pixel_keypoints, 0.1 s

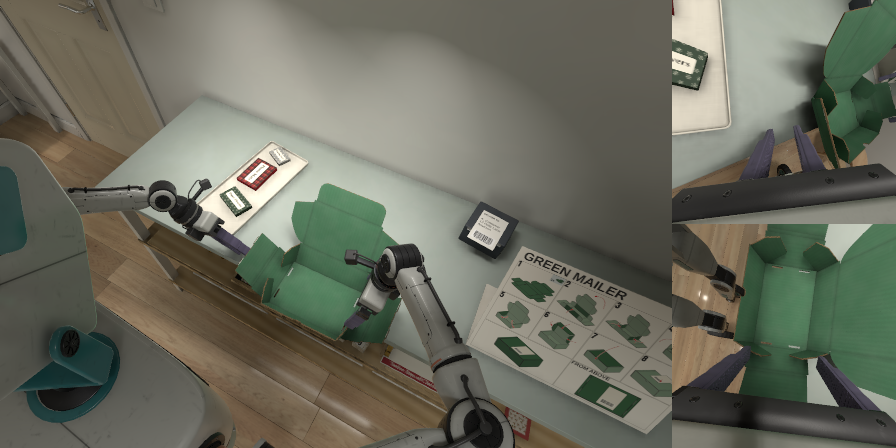R 63 185 938, -23 45 86, 45 -74 50, 121. L -261 73 1077, 59 54 60, 68 7 -73, 36. Base. Camera 1776, 2 -56 -83

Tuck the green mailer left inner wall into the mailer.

R540594513 L373503500 B500500500
